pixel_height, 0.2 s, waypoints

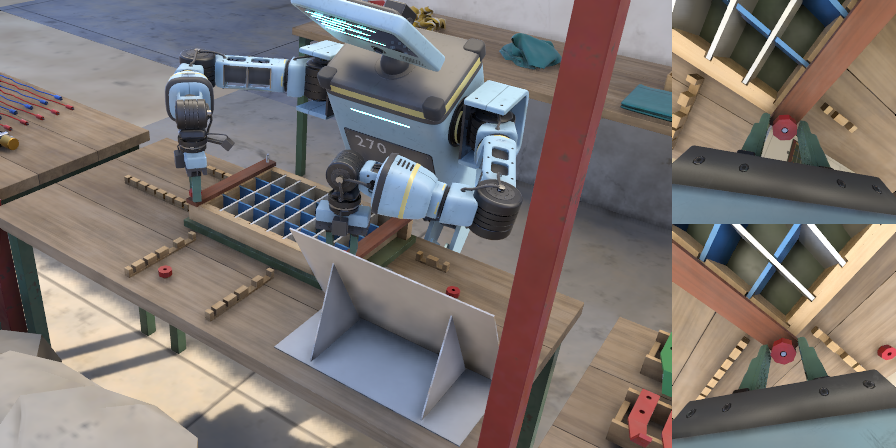R -302 880 1600, 0 100 0, 30 0 -95, 39. L 59 880 1344, 1 100 0, 98 -1 -21, 39. Base. Camera 960, 3 51 86, 100 -5 0

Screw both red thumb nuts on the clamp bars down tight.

R195191080500449500500 L340255080499448500500 B500500500
